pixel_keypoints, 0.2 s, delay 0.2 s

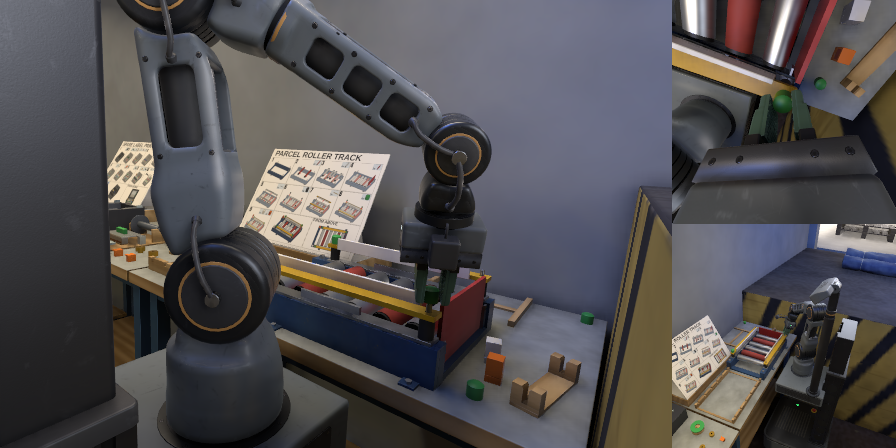R 127 86 519, -3 91 41, 99 8 -11, 21. Base. Camera 299, 6 -98 -17

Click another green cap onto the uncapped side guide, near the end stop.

R606485502586608500601609504 B500500500
